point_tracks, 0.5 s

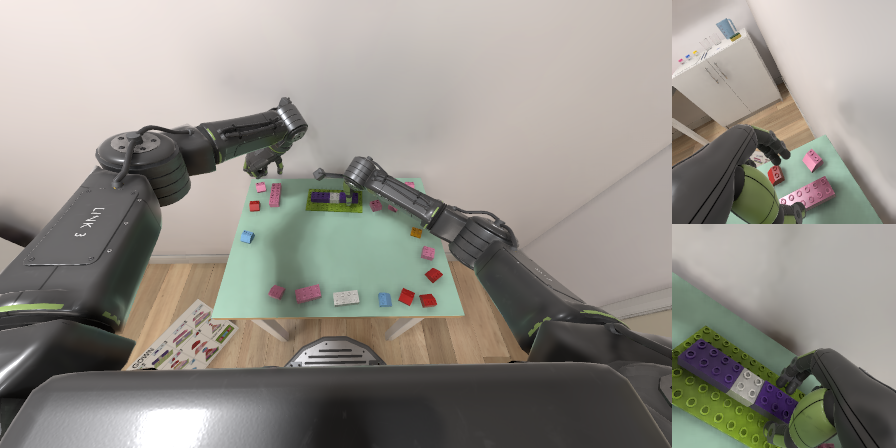R 44 -96 758, -2 57 82, 5 -82 57, 41, tips 16 18 125, 23 74 125, 6 73 125, -10 41 59, -22 40 53. L -212 -164 700, 0 39 92, 100 -5 3, 54, tips 15 -13 124, 24 -81 125, 6 -82 125, -10 -40 66, -21 -39 59. Base. Head -1 55. Camera 1346, 0 -57 -82
0: (350.7, 167.2, 0.660)
1: (347.8, 201.6, 0.741)
2: (348.1, 188.1, 0.776)
3: (0.016, 0.018, 0.125)
4: (0.023, 0.074, 0.125)
5: (0.006, 0.073, 0.125)
6: (-0.010, 0.041, 0.059)
7: (-0.022, 0.040, 0.053)
10: (254.6, 143.0, 0.589)
11: (279.0, 170.0, 0.701)
12: (255.3, 171.1, 0.699)
13: (0.015, -0.013, 0.124)
14: (0.024, -0.081, 0.125)
15: (0.006, -0.082, 0.125)
16: (-0.010, -0.040, 0.066)
17: (-0.021, -0.039, 0.059)
base: (0.000, 0.000, 0.000)
head: (-0.016, 0.960)

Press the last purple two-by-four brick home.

0: (350.9, 164.0, 0.650)
1: (347.9, 199.1, 0.732)
2: (348.2, 185.8, 0.766)
3: (0.015, 0.019, 0.124)
4: (0.023, 0.075, 0.125)
5: (0.007, 0.075, 0.126)
6: (-0.010, 0.041, 0.065)
7: (-0.021, 0.039, 0.059)
10: (254.7, 143.0, 0.590)
11: (279.1, 170.0, 0.701)
12: (255.3, 171.1, 0.699)
13: (0.015, -0.012, 0.124)
16: (-0.010, -0.040, 0.065)
17: (-0.021, -0.039, 0.060)
head: (-0.019, 0.958)
